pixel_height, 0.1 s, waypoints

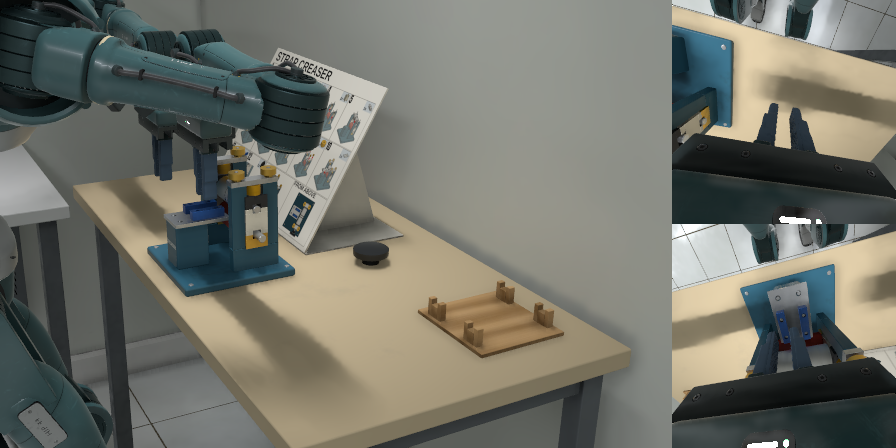R -192 439 1310, 0 100 0, -48 0 88, 18. L -293 470 1497, -2 100 0, -47 -1 88, 18. Base. Camera 576, 0 35 94, 100 -1 0

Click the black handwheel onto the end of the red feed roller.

R208148200499511503503 L162170106 B500500500
